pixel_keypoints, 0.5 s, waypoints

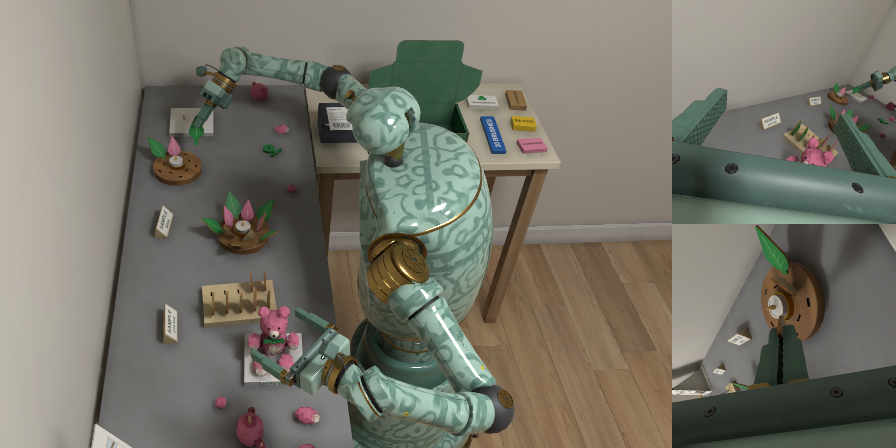R -391 -285 2074, -53 85 5, 14 3 99, 2. L -102 202 1331, -79 -41 46, 61 -56 56, 110. Base. Camera 1363, 7 -72 -69

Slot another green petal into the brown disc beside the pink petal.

R382309512359360515361361510 L495712500 B500500500
